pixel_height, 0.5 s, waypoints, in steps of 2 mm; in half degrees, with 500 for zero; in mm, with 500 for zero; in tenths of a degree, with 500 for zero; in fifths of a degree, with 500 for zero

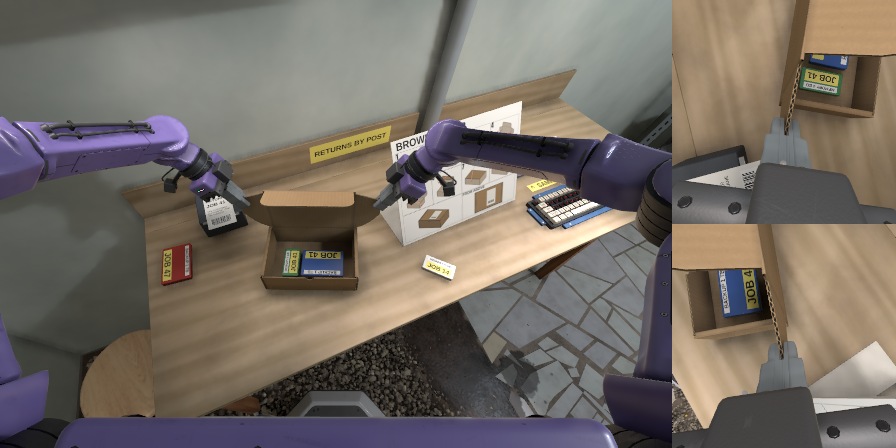R 109 555 451, -50 86 0, 2 1 100, 2. L -226 555 456, 50 87 -2, -2 -1 -100, 2. Base. Head 0 55. Camera 1497, 0 82 57, 100 0 0

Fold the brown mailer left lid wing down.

R380203471500500500498 L242201471500500500498 B500500500
